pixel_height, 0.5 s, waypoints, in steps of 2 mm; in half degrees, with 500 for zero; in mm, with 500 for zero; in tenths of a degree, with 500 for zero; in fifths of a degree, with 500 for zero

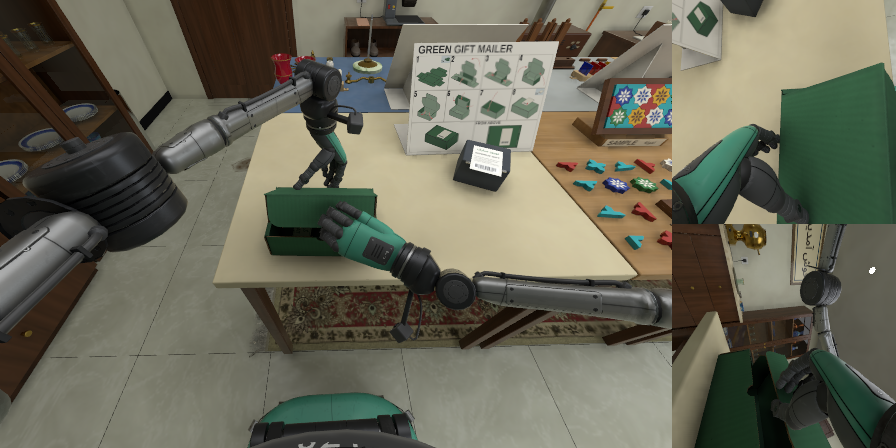R 0 371 292, -42 44 79, -81 -58 -10, 16, tips 16 30 124, 21 60 125, 4 63 125, -13 61 122, -28 63 109. L -40 393 431, -45 83 -33, -65 -56 -51, 96, tips 15 9 124, 19 -105 124, 4 -102 125, -13 -103 122, -27 -100 105. Base. Head -3 43. Camera 1283, 1 77 63, 100 -1 0

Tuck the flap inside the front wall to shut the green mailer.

R334227452480486497484t500514496i499496499m500495499r500498500l500498500 L316187444499501499498t500500500i506504501m500500500r500500500l499498499 B499500500 E501500
